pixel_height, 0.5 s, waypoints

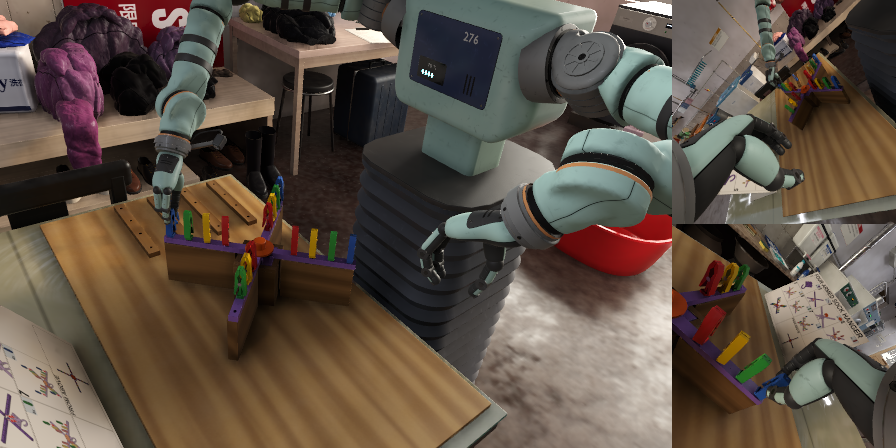R -263 541 794, -3 100 -7, -14 -7 -99, 6, tips 14 26 105, 13 51 106, 5 37 54. L 175 363 446, 0 100 1, 85 1 -53, 31, tips 12 -18 104, 18 -61 105, 4 -62 105. Base. Camera 703, 5 55 83, 100 -9 0

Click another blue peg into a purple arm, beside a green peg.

R168215161500488499494t502509497i501491497m500501499 L455279341t500500500i500501500m500500500 B500500500
